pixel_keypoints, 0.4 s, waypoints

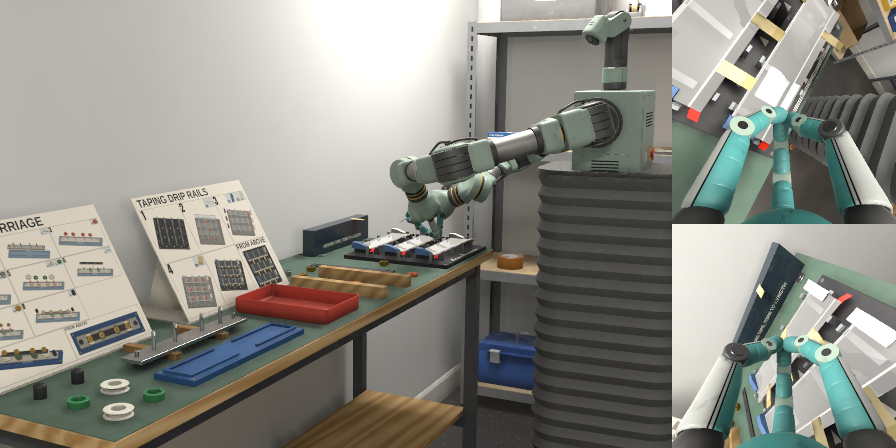R 233 -20 2749, -79 38 49, 39 92 -7, 0, tips 0 -9 146, 6 4 146, -6 4 147. L 286 31 2527, 40 72 57, 63 -66 40, 1, tips 0 9 146, 11 2 147, 0 -5 144. Base. Camera 505, 0 -99 -16

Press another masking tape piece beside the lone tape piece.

R645474457611499458614508458t500505498i494496496m507496496 L588470509603513508601517509t500498498i495501498m500501500 B500500500
